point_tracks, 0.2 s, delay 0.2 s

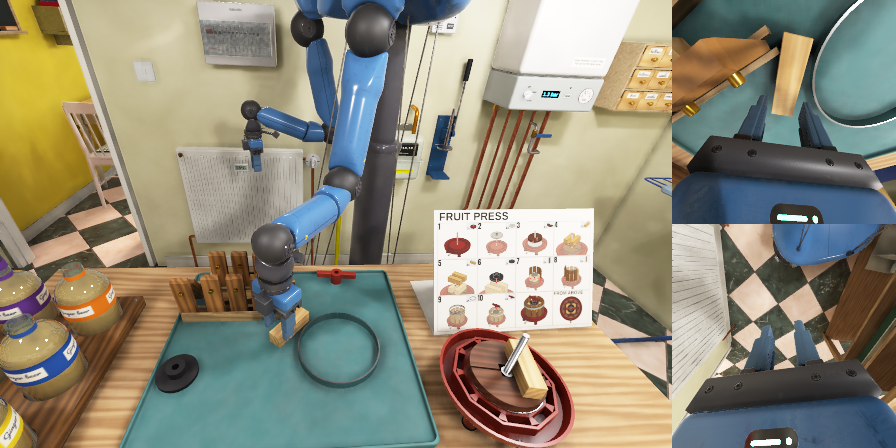R -327 -235 1288, -5 85 53, 41 50 -76, 30. L -125 224 689, -4 85 53, 81 34 -48, 45. Base. Camera 617, 5 -85 -53
0: (252.7, 137.0, 1.225)
1: (254.2, 163.8, 1.307)
2: (256.8, 168.2, 1.269)
10: (275.1, 284.4, 0.625)
11: (289.1, 332.4, 0.674)
12: (267.7, 317.7, 0.705)
base: (0.000, 0.000, 0.000)

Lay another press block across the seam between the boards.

10: (275.4, 290.9, 0.634)
11: (289.2, 337.8, 0.683)
12: (268.1, 323.1, 0.713)
